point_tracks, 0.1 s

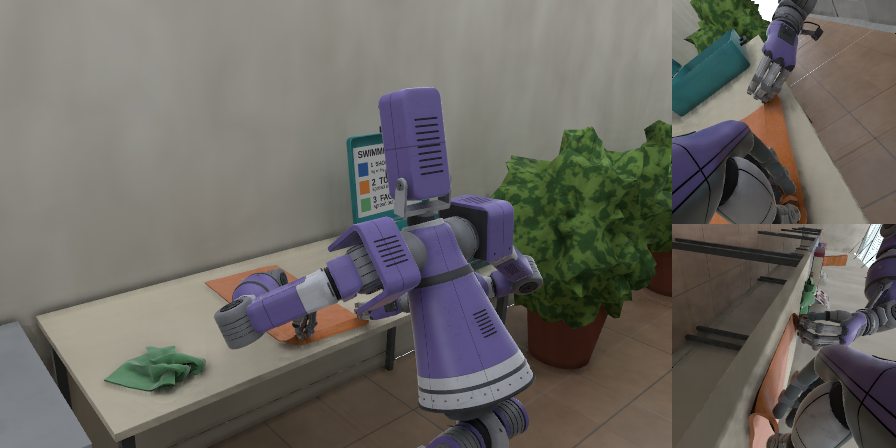R 88 283 1867, -58 17 80, -80 10 -59, 15, tips 15 32 124, 21 61 125, 4 62 125, -12 62 121. L -95 326 1733, -3 94 34, -72 21 -66, 9, tips 15 -36 123, 21 -61 125, 4 -61 125, -13 -59 121. Base. Camera 922, 3 -94 -33
0: (387.1, 310.2, 1.771)
1: (366.9, 310.9, 1.877)
2: (358.4, 313.0, 1.857)
3: (0.015, 0.032, 0.124)
4: (0.021, 0.061, 0.125)
5: (0.004, 0.062, 0.125)
6: (-0.012, 0.062, 0.121)
10: (303.5, 297.0, 1.693)
11: (299.1, 335.2, 1.723)
12: (306.7, 331.9, 1.743)
13: (0.015, -0.036, 0.123)
14: (0.021, -0.061, 0.125)
15: (0.004, -0.061, 0.125)
16: (-0.013, -0.059, 0.121)
base: (0.000, 0.000, 0.000)

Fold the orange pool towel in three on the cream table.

0: (388.0, 310.0, 1.772)
1: (368.7, 310.5, 1.881)
2: (358.3, 313.1, 1.856)
3: (0.014, 0.028, 0.125)
4: (0.021, 0.066, 0.125)
5: (0.004, 0.066, 0.125)
6: (-0.012, 0.066, 0.121)
10: (302.9, 297.3, 1.691)
11: (296.5, 336.5, 1.716)
12: (308.1, 331.4, 1.746)
13: (0.015, -0.027, 0.124)
14: (0.021, -0.066, 0.125)
15: (0.004, -0.065, 0.125)
16: (-0.013, -0.065, 0.121)
